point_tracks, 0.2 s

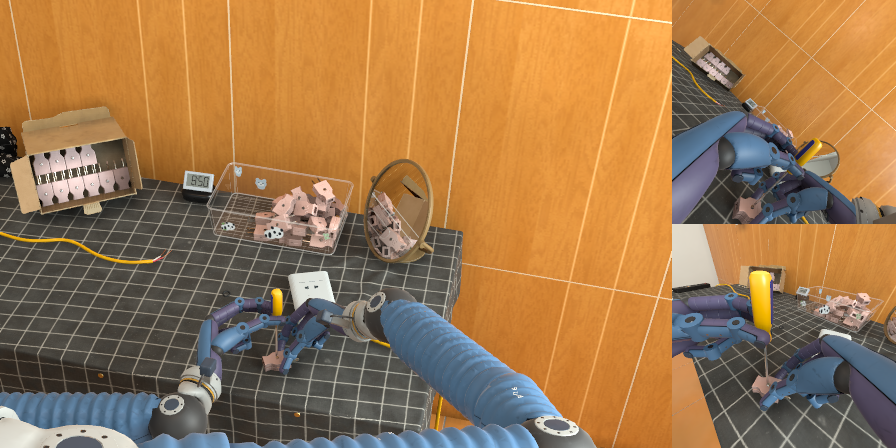R -85 220 1788, -64 69 34, -26 -62 74, 16, tips 17 19 145, 15 61 142, 7 37 68, -9 32 59. L -103 149 1720, 86 -34 38, 51 63 -59, 10, tips 15 -28 144, 23 -55 143, 7 -51 142, -9 -29 61. Camera 1936, 3 -77 -64
0: (330.0, 307.4, 1.747)
1: (286.2, 362.6, 1.775)
2: (281.3, 347.5, 1.801)
3: (0.017, 0.019, 0.145)
4: (0.015, 0.061, 0.142)
5: (0.007, 0.037, 0.068)
6: (-0.009, 0.032, 0.059)
10: (203.2, 344.6, 1.674)
11: (275.4, 322.1, 1.712)
12: (266.6, 309.5, 1.729)
13: (0.015, -0.028, 0.144)
14: (0.023, -0.055, 0.143)
15: (0.007, -0.051, 0.142)
16: (-0.009, -0.029, 0.061)

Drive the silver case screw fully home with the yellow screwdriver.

0: (329.9, 307.9, 1.747)
1: (285.0, 359.6, 1.781)
2: (282.3, 351.1, 1.795)
3: (0.015, 0.029, 0.145)
4: (0.016, 0.052, 0.139)
5: (0.007, 0.037, 0.066)
6: (-0.009, 0.033, 0.059)
10: (203.1, 344.7, 1.674)
11: (274.0, 320.2, 1.714)
12: (267.9, 311.6, 1.726)
13: (0.019, -0.054, 0.142)
14: (0.020, -0.038, 0.136)
15: (0.005, -0.042, 0.137)
